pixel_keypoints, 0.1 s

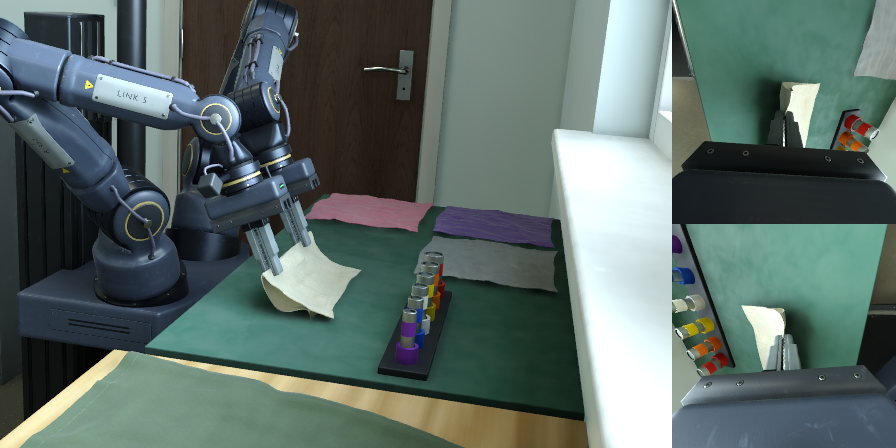R -92 62 1232, 33 93 14, -92 28 29, 2. L -56 25 1384, 34 93 15, 92 -29 -28, 2. Base. Camera 1206, 6 -97 -25

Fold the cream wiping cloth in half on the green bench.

R389457507428568506417574505 L424429507458528506448533505 B500500500
